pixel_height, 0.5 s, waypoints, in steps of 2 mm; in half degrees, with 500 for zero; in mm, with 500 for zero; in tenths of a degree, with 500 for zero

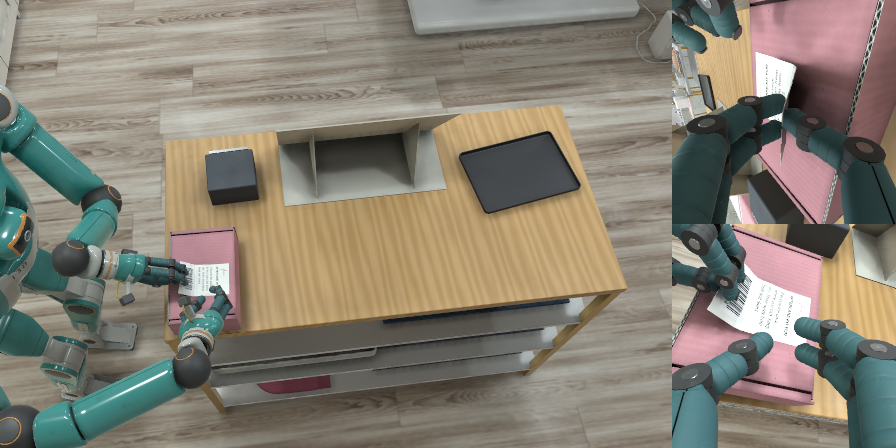R -259 1249 487, -5 60 80, 92 -29 27, 16, tips 0 -17 146, 12 16 146, -12 16 147. L -330 1276 545, 81 58 8, -58 81 -5, 0, tips 0 7 144, 12 -6 147, -12 -6 146. Base. Camera 2203, 1 88 47, 100 -1 0

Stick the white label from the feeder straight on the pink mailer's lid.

R210287457500500500501t500500500i500501500m500500500 L180278460499500512500t500492496i500509496m500507497 B500500500
